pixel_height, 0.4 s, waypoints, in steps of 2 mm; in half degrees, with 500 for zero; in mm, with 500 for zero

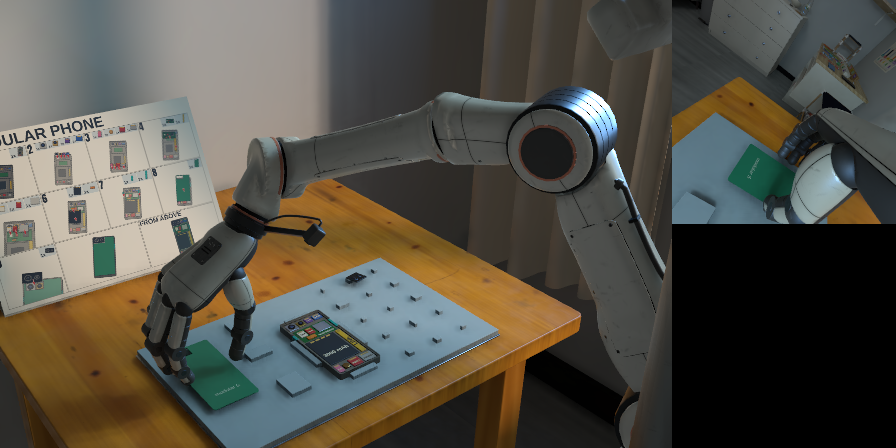R -180 711 974, -1 100 -1, -80 -1 -60, 63, tips 21 25 176, 30 109 178, 6 109 178, -18 109 173, -39 112 155. Camera 1511, 0 45 89, 100 0 0

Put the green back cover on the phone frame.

R211366393500500500501t500500500i500501500m500500500r500500500l500500500
